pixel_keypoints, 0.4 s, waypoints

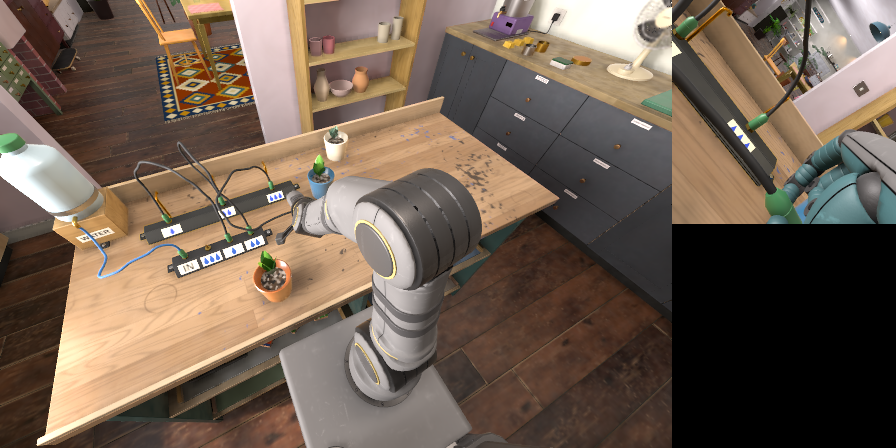R -106 -36 727, -1 31 95, -41 -87 28, 2, tips 14 28 89, 16 48 91, 5 38 53. Base. Head -25 52. Camera 632, 0 -61 -79

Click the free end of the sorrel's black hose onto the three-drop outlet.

R456444453458472465458465461t504519489i504482488m500500500 B500500500
